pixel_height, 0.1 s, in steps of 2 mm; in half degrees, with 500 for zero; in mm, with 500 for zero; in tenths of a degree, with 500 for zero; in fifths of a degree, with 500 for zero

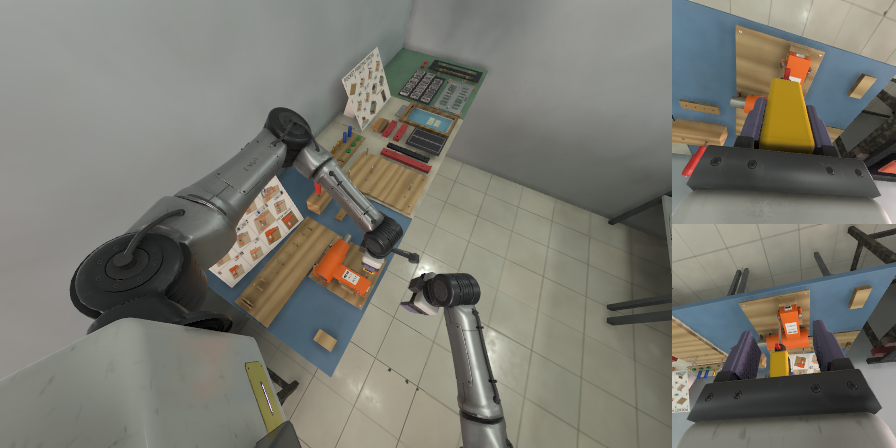R 225 671 140, -22 97 13, -52 0 -85, 66. L 116 668 246, 0 100 0, -46 0 -89, 42. Base. Head 59 61. Camera 1767, 0 87 49, 100 0 0

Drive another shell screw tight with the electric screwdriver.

R412294548 L371262557500501500490 B500500500
